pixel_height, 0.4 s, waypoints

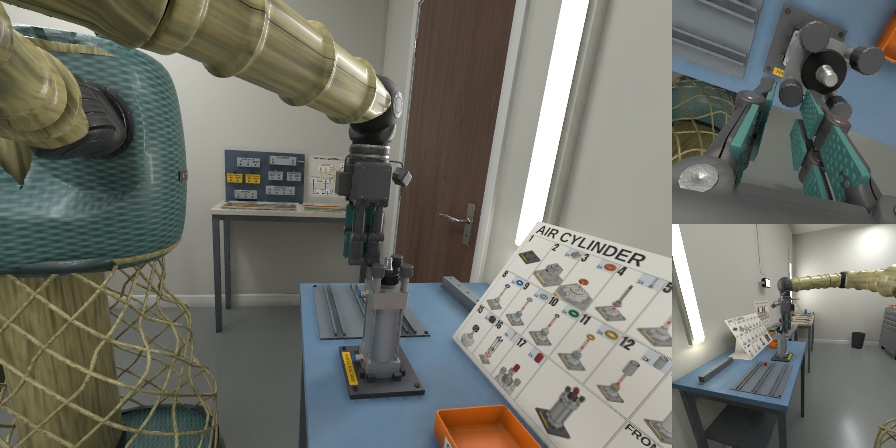R 52 157 494, 0 100 0, 20 0 -98, 26. Base. Camera 376, 1 22 97, 100 -6 0

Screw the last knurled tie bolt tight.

R363251219500441500486 B500500500
